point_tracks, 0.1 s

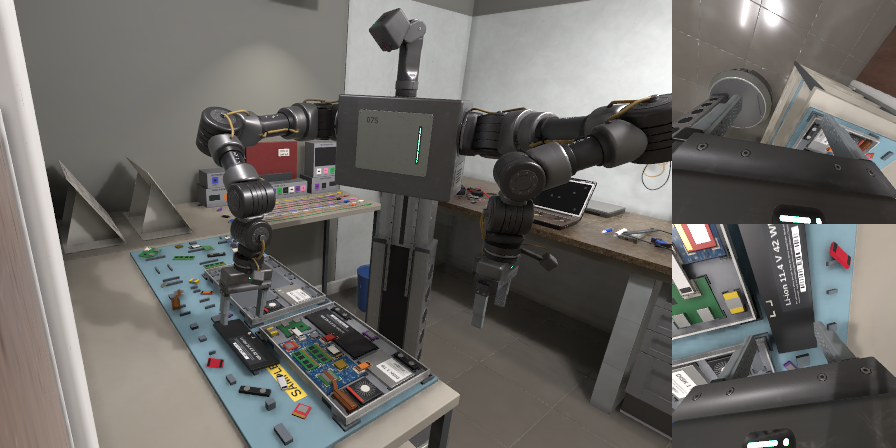R -223 217 920, -16 96 24, -76 4 -64, 80. L 320 180 805, -5 95 32, -67 20 -71, 110. Base. Camera 570, 5 -95 -32
0: (246.5, 267.3, 0.891)
1: (260.1, 310.3, 0.952)
2: (221.4, 318.3, 0.888)
10: (499.1, 256.3, 0.767)
11: (475.5, 321.2, 0.759)
12: (500.0, 298.7, 0.851)
base: (0.000, 0.000, 0.000)

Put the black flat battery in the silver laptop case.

0: (243.3, 271.7, 0.883)
1: (256.4, 315.4, 0.943)
2: (217.0, 323.1, 0.878)
10: (498.8, 256.0, 0.768)
11: (475.2, 320.8, 0.760)
12: (499.7, 298.4, 0.852)
